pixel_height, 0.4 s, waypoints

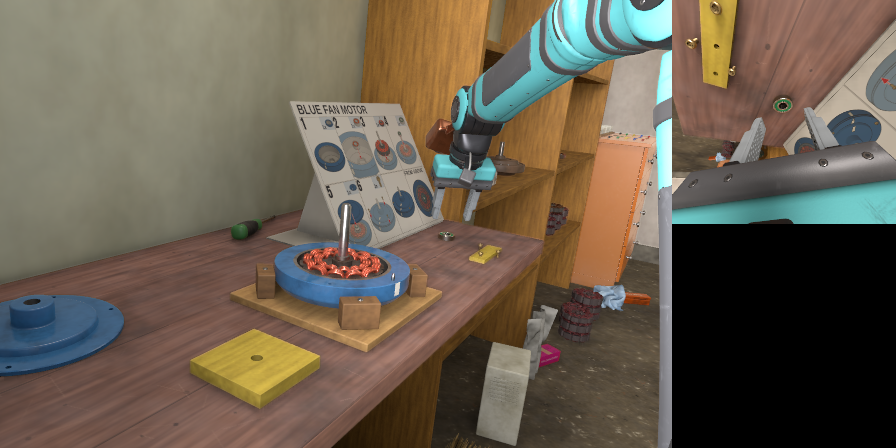R 253 236 1038, -2 93 37, -100 0 -5, 55. Camera 297, 2 26 97, 100 -7 0

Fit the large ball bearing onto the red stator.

R446230017
